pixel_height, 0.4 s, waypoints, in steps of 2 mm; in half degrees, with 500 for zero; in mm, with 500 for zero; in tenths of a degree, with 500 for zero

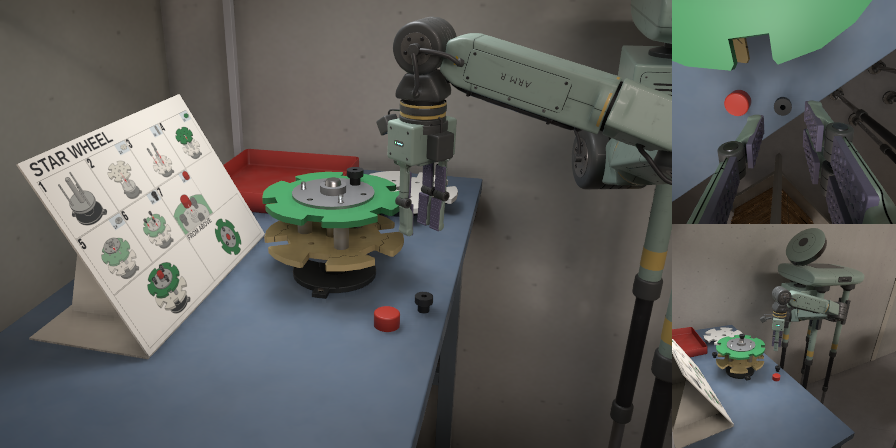R 115 376 901, 0 100 0, 80 0 60, 35. Base. Camera 1380, -1 39 92, 100 1 0

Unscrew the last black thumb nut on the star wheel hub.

R398175528500604500500 B500500500
